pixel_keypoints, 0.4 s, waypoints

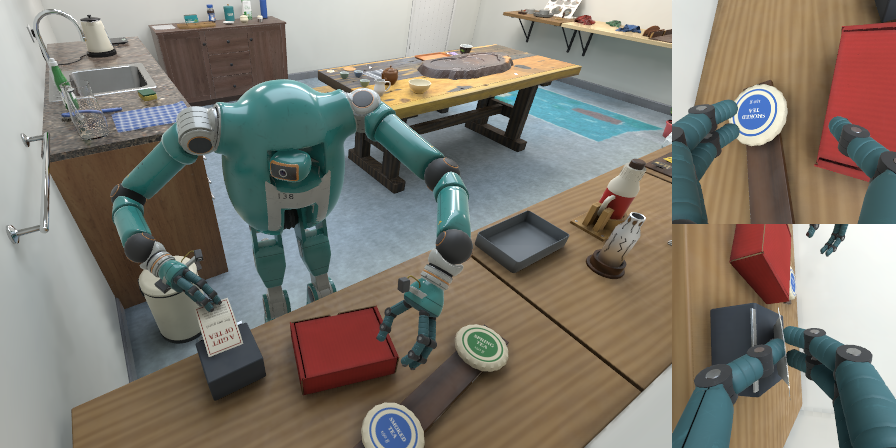R -284 184 844, 81 54 -23, 17 -59 -79, 0, tips 0 -6 145, 12 6 146, -12 8 146. L 121 248 744, -51 86 -3, -45 -23 86, 79, tips 0 49 145, 12 -47 146, -12 -48 147. Base. Camera 797, 2 -79 -62

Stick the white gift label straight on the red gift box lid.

R375557486411608479411602478t500506497i500494497m500495498 L588606500544662504575703497t500500500i500500500m500500500 B500500500
